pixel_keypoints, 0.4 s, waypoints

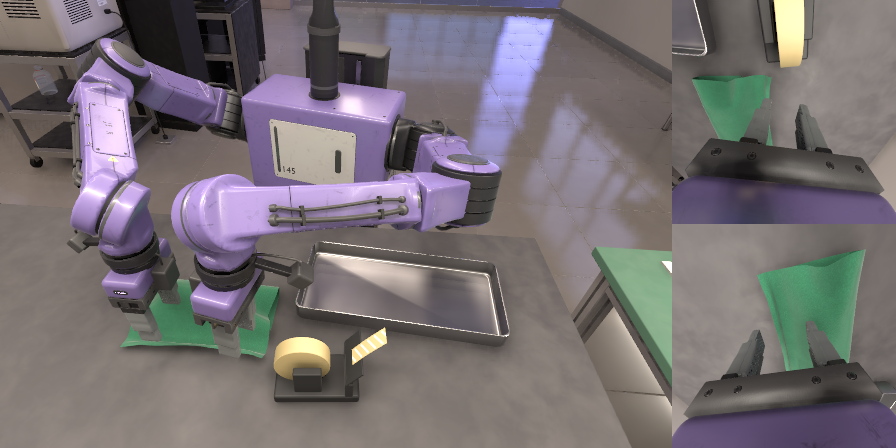R -274 142 595, -1 78 63, 9 -63 77, 60. L -137 153 527, -7 78 62, -26 59 -77, 36. Base. Camera 566, 1 -76 -65

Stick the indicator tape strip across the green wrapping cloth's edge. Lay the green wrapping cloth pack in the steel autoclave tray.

R347507586351627563375550593 L513532414465641427499620416 B500500500
